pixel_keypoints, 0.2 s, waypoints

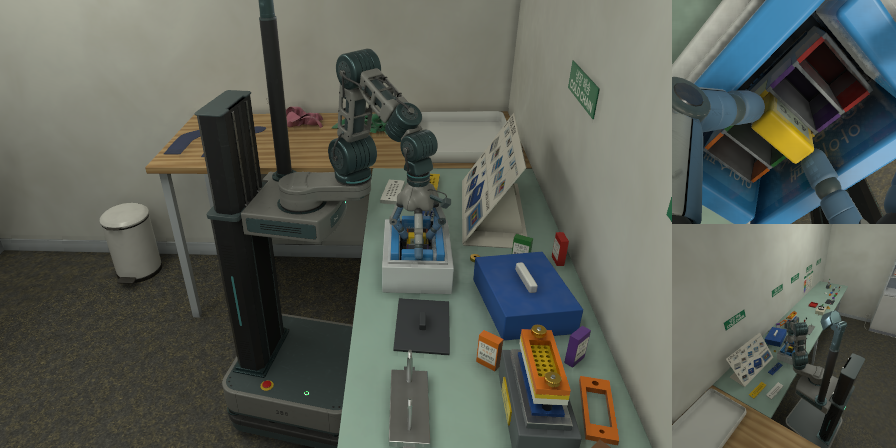R 223 27 1534, 6 85 52, -99 0 11, 46, tips 0 -33 156, 121 0 140, 0 33 156, -121 0 140. Base. Camera 1789, -5 -85 -52

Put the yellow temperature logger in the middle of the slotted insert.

R580456500594513500566513501t500494501i503500497m500507501r496500497
